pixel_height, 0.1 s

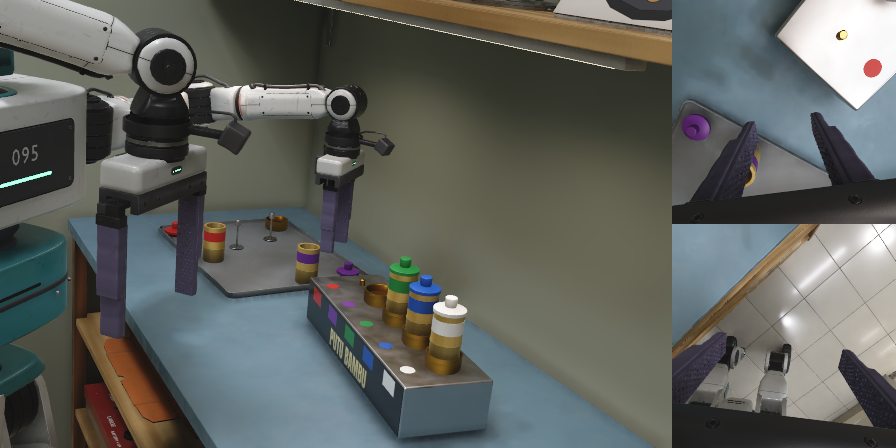R -164 376 879, 0 100 0, -38 0 -92, 128. L 45 508 1551, 1 100 0, -36 0 -93, 61. Base. Camera 637, 3 29 96, 100 -9 0

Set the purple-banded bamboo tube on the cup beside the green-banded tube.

R151302260500500500500 L321235121501500501500 B500500500
